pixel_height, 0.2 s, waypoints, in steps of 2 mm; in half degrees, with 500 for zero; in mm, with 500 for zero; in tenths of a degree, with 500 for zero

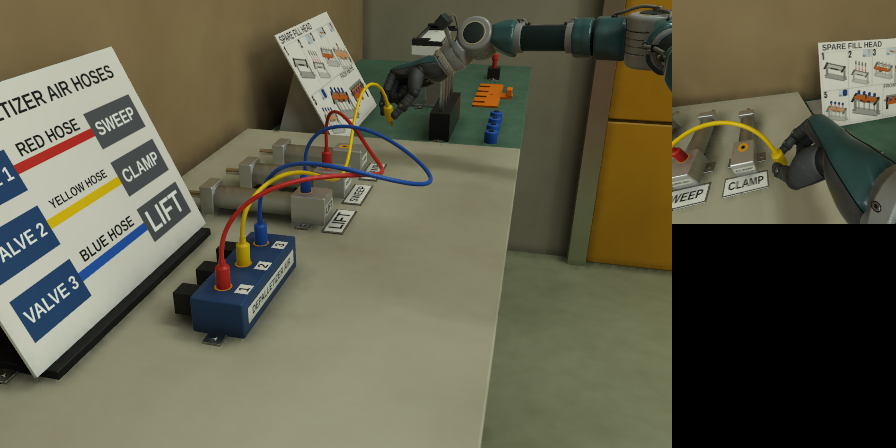R 106 375 1390, -46 79 -41, -71 -5 70, 5, tips 16 31 124, 16 59 125, 6 45 63, -10 43 56, -22 42 51. Base. Camera 1332, 0 41 91, 100 1 0

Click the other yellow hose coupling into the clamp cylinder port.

R377111478486504511495t502513496i502487496m500500500r500500500l500500500 B500500500
